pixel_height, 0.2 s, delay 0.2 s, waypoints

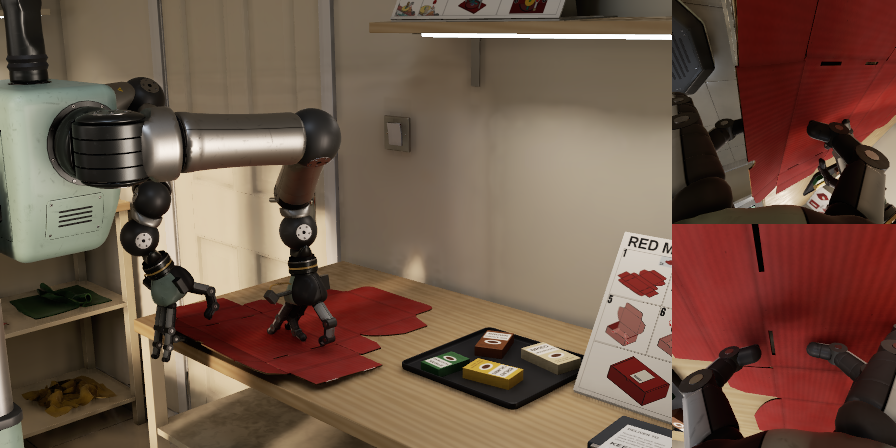R -67 674 1741, 10 99 -11, -65 14 75, 48, tips 0 -34 129, 23 111 120, 0 32 130, -23 109 122. L -305 650 1781, 42 89 17, 66 -43 61, 54, tips 0 34 129, 23 -101 131, 0 -38 132, -23 -100 131. Base. Camera 685, -1 24 97, 100 3 0

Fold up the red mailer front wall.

R311346002496498496501t500500500i500497502m500500500r500500499 L213313055497501513486t500500501i500497497m500510497r500497497 B500501500
